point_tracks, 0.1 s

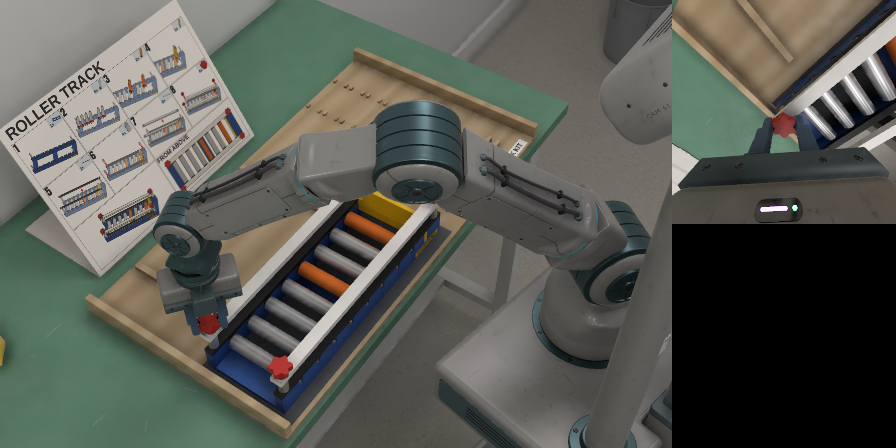R -189 146 1398, 3 66 75, 96 -23 16, 31. Base. Camera 2088, -4 -65 -76
0: (196.1, 271.5, 1.307)
1: (190.7, 325.5, 1.394)
2: (224.6, 316.9, 1.402)
base: (0.000, 0.000, 0.000)

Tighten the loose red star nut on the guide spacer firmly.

0: (195.9, 271.0, 1.308)
1: (200.8, 319.3, 1.401)
2: (214.4, 321.9, 1.397)
